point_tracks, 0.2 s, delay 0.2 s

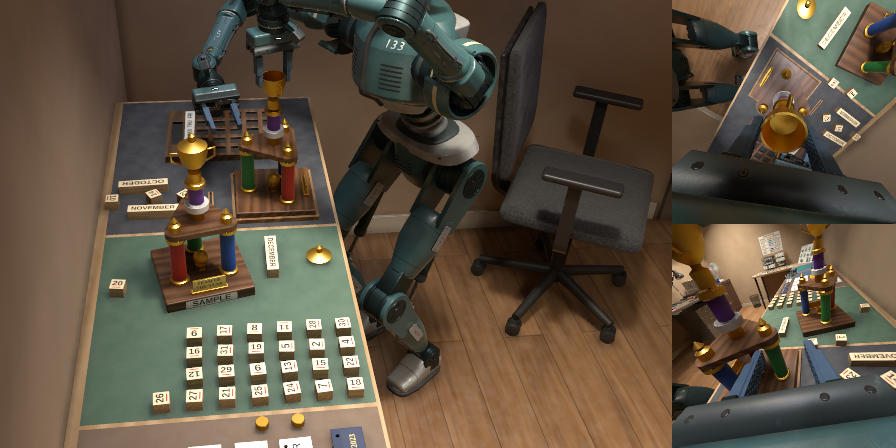R -268 -238 2007, 33 77 -55, -93 19 -30, 54. L -142 -330 1872, -4 79 61, -87 27 -41, 58. Base. Camera 1202, 4 -80 -60
0: (212.3, 91.4, 2.073)
1: (239.6, 122.6, 2.019)
2: (209.7, 127.4, 1.996)
10: (272.0, 27.3, 1.799)
11: (256.5, 80.4, 1.856)
12: (287.5, 73.7, 1.888)
base: (0.000, 0.000, 0.000)

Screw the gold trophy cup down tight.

0: (212.3, 91.5, 2.073)
1: (239.6, 122.7, 2.019)
2: (209.7, 127.4, 1.996)
10: (272.1, 27.4, 1.799)
11: (258.0, 81.1, 1.854)
12: (286.2, 73.2, 1.890)
